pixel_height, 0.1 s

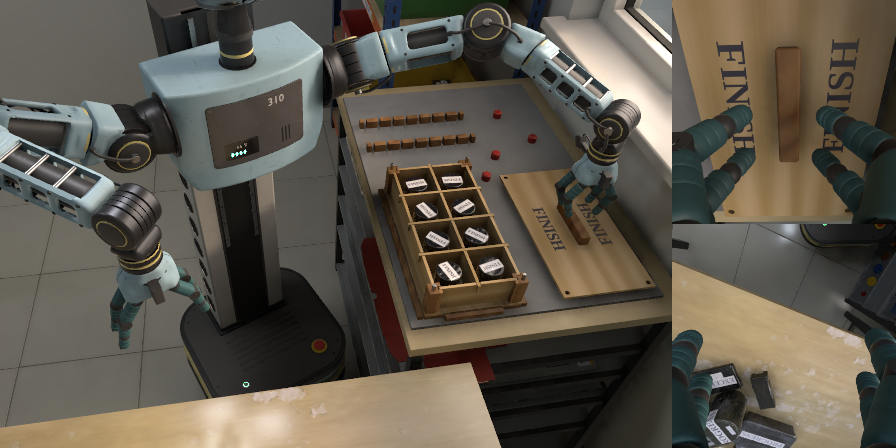R -262 774 535, 0 100 0, 85 0 53, 112, tips 19 -66 131, 19 66 131, -19 66 131, -19 -66 131. L 544 884 908, 0 100 0, 99 0 13, 44, tips 18 30 131, 19 -30 131, -19 -30 131, -19 30 131. Base. Camera 980, 1 72 69, 100 -2 0

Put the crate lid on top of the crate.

R160313207 L579207086500497499501t500500500i500500500m500500500r500500500 B500500500
